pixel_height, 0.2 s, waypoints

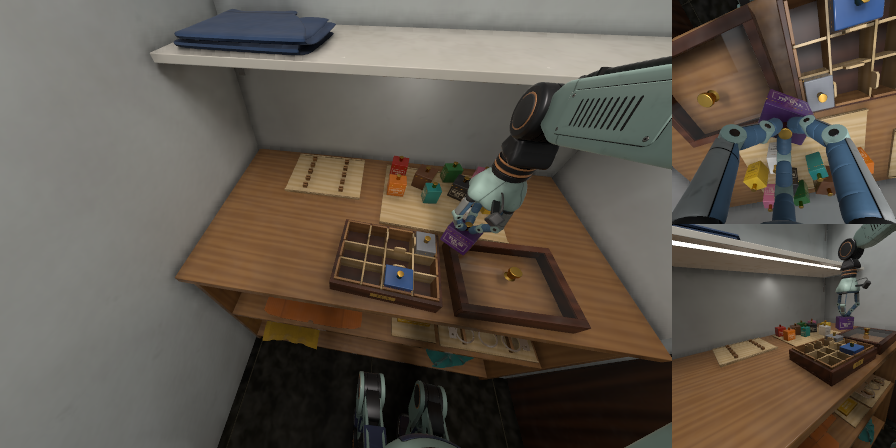R 304 400 316, 0 100 0, -53 0 85, 8, tips 0 -10 146, 11 7 146, -11 6 146. Base. Camera 560, 0 78 62, 100 0 0

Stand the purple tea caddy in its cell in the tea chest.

R454227160500481501492t500509496i488493493m512493493 B500500500
